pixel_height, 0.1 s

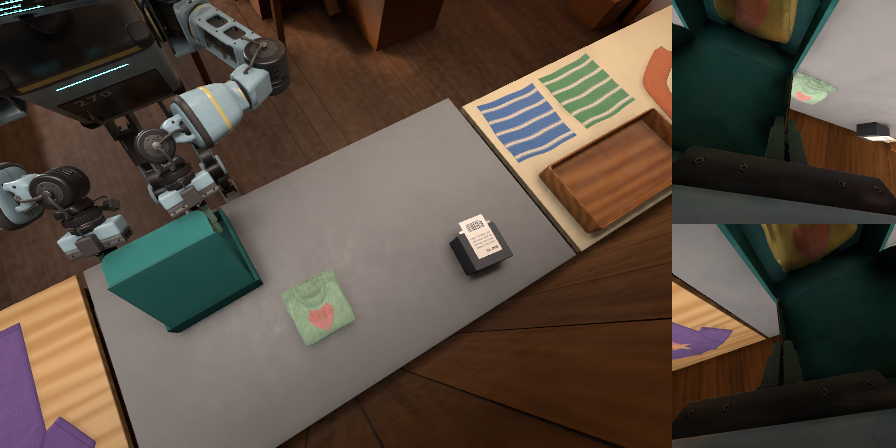R -438 716 136, 29 69 -66, 93 -6 35, 3. L -255 714 241, 43 68 -60, 78 6 62, 3. Base. Camera 956, 2 94 34, 100 -2 0

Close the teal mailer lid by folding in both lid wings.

R123270233494500496502 L213225232493500496502 B500500500
